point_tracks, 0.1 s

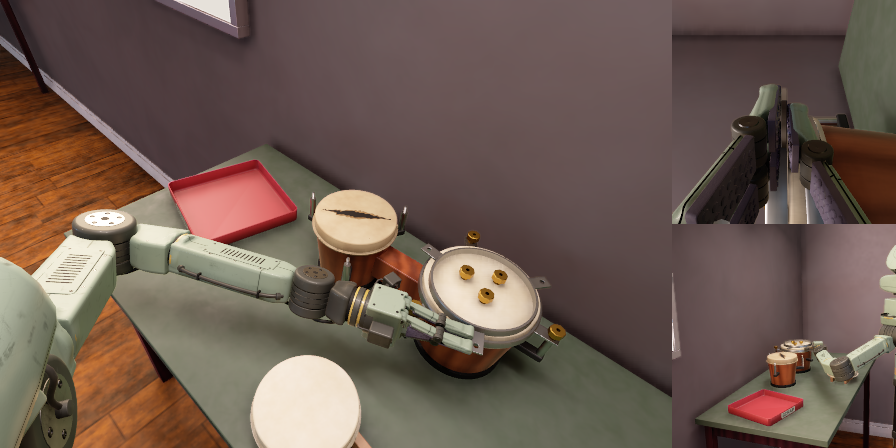R 190 178 607, 94 27 -20, -7 73 68, 4. Base. Camera 697, 7 -73 -68
0: (383.6, 314.5, 0.631)
1: (461.4, 335.1, 0.599)
2: (457.0, 343.4, 0.615)
base: (0.000, 0.000, 0.000)

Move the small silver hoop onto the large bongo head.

0: (383.2, 314.0, 0.632)
1: (462.3, 331.9, 0.595)
2: (455.3, 345.4, 0.621)
